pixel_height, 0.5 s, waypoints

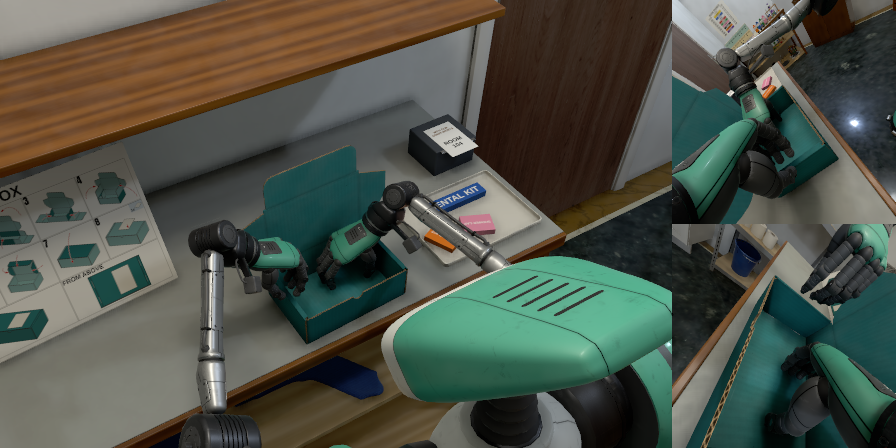R 19 1093 949, -3 100 6, -94 0 -34, 63, tips 14 6 124, 20 84 125, 4 85 125, -12 86 121, -28 88 109. L -98 1008 846, 5 100 4, -86 6 -50, 11, tips 18 -35 123, 25 -62 125, 5 -62 124, -12 -62 121, -27 -62 109. Base. Camera 1110, 0 70 71, 100 1 0

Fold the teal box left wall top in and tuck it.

R349284000499500499498t502504501i501502501m500500500r500500500l500500500 L279300083496500506519t498511501i496492500m499492501r499491501l499489500 B500500500
